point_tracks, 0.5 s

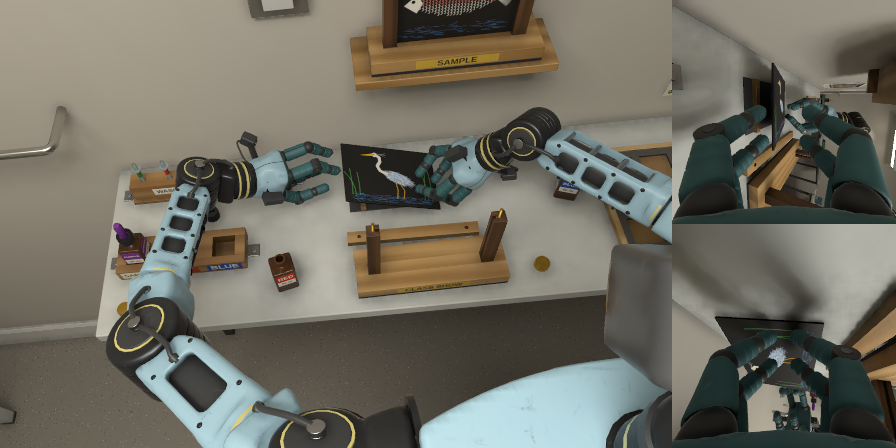R 168 -74 1032, -56 27 78, -4 93 -36, 13, tips 19 -15 131, 19 14 131, -19 15 131, -19 -15 131. L -22 -91 990, 87 -14 47, 35 -50 -79, 36, tips 18 26 131, 19 -26 131, -19 -25 131, -19 26 131. Base. Camera 894, -7 -51 -86
0: (479.6, 157.6, 0.938)
1: (428.6, 173.6, 1.038)
2: (428.9, 190.2, 1.026)
3: (0.019, -0.015, 0.131)
4: (0.019, 0.014, 0.131)
5: (-0.019, 0.015, 0.131)
6: (-0.019, -0.015, 0.131)
10: (257.1, 177.5, 0.933)
11: (327.8, 160.5, 0.968)
12: (317.0, 179.3, 1.012)
13: (0.018, 0.026, 0.131)
14: (0.019, -0.026, 0.131)
15: (-0.019, -0.025, 0.131)
16: (-0.019, 0.026, 0.131)
base: (0.000, 0.000, 0.000)

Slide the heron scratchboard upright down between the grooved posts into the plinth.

0: (479.3, 157.7, 0.939)
1: (428.4, 173.0, 1.039)
2: (428.7, 191.1, 1.026)
3: (0.019, -0.014, 0.131)
4: (0.019, 0.017, 0.131)
5: (-0.019, 0.016, 0.131)
6: (-0.019, -0.016, 0.131)
10: (264.9, 185.1, 0.950)
11: (334.3, 165.6, 0.979)
12: (324.8, 184.4, 1.025)
